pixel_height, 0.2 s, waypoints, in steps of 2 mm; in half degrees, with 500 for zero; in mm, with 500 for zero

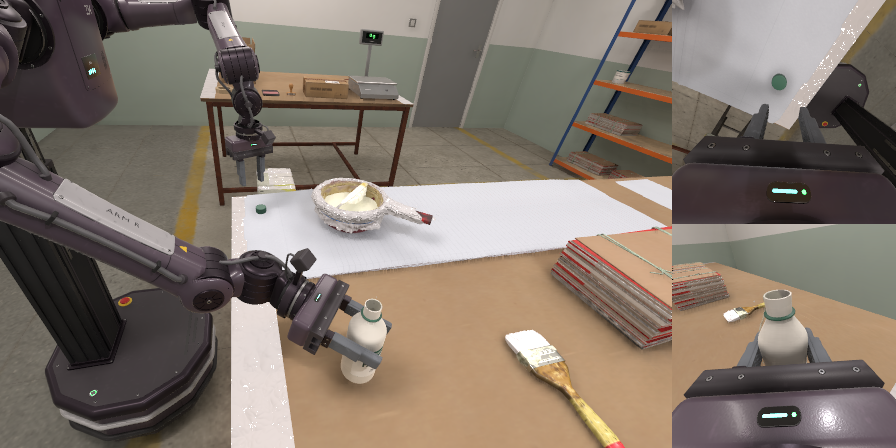R 98 400 288, 91 20 -36, -36 -3 -93, 53. L -196 410 792, 0 100 0, -77 0 -64, 43. Camera 1311, 5 56 83, 100 -9 0

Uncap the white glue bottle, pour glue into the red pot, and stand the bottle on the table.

R374354445502502500492 L251178451
